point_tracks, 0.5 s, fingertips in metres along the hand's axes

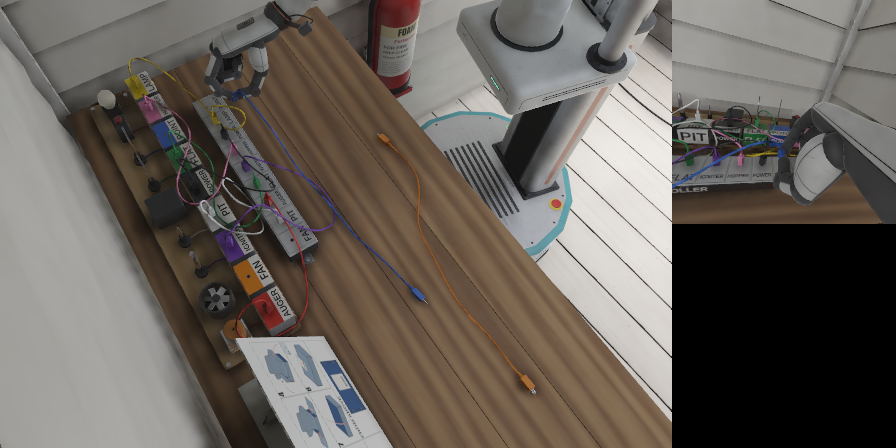R -230 -281 1284, -18 80 58, -96 -1 -29, 0, tips 23 52 154, 27 79 157, 9 64 89, -14 61 79, -31 59 72. Base. Camera 1119, 0 -46 -89
0: (236.8, 45.7, 1.215)
1: (236.9, 98.2, 1.287)
2: (228.0, 97.5, 1.281)
3 thumb: (0.023, 0.052, 0.154)
4 index: (0.027, 0.079, 0.157)
5 middle: (0.009, 0.064, 0.089)
6 ring: (-0.014, 0.061, 0.079)
7 little: (-0.031, 0.059, 0.072)
base: (0.000, 0.000, 0.000)

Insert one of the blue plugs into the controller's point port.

0: (207.1, 31.8, 1.255)
1: (215.7, 86.6, 1.309)
2: (206.6, 86.5, 1.308)
3 thumb: (0.027, 0.076, 0.140)
4 index: (0.031, 0.055, 0.141)
5 middle: (0.009, 0.065, 0.089)
6 ring: (-0.015, 0.062, 0.079)
7 little: (-0.030, 0.059, 0.073)
